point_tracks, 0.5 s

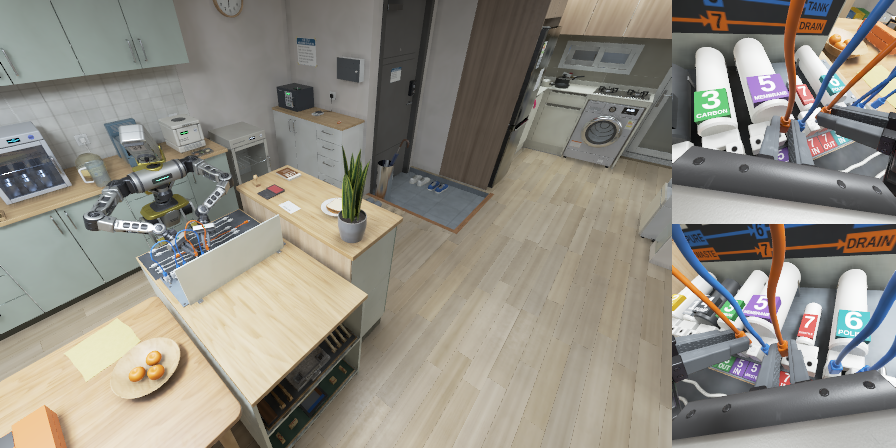R -762 153 1587, 79 60 15, -29 57 -77, 13. L -711 120 1630, 26 92 -29, -95 19 -26, 13. Base. Camera 1151, 0 -80 -60
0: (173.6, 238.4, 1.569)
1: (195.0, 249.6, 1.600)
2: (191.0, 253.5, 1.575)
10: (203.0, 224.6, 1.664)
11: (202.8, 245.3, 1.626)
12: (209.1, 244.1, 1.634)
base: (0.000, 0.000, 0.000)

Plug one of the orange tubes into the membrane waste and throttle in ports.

0: (173.6, 238.4, 1.569)
1: (194.3, 250.3, 1.595)
2: (191.8, 252.8, 1.580)
10: (203.3, 224.6, 1.665)
11: (204.4, 245.1, 1.628)
12: (208.2, 244.3, 1.633)
